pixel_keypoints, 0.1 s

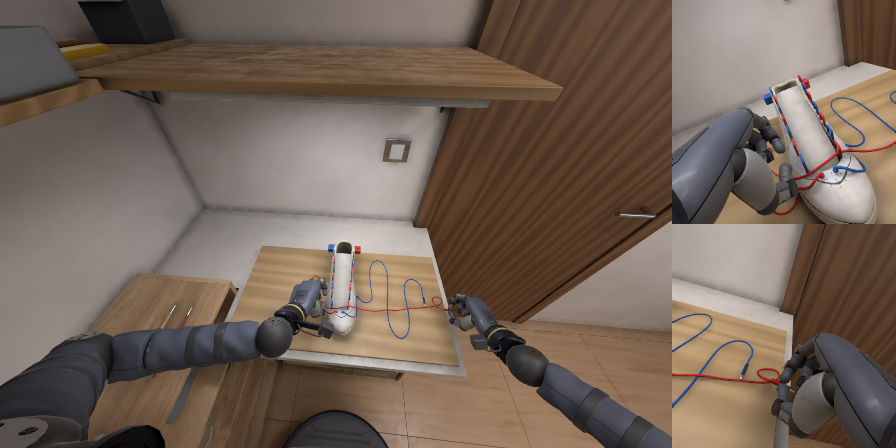R 339 258 671, -34 34 88, 23 -88 42, 0, tips 18 37 107, 19 53 108, 7 44 67, -10 42 59, -22 40 54. L -31 218 646, 37 45 81, -6 88 -46, 5, tips 17 -33 106, 18 -62 108, 7 -43 74, -10 -40 66, -21 -39 60. Base. Camera 1560, 0 -71 -70

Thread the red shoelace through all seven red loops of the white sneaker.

R638624509608640498607625507t500504498i501497498m500500500r500500500l501500500 L469598500488620497489602503t500500500i500500500m500500500r500500499l500500500 B500500500
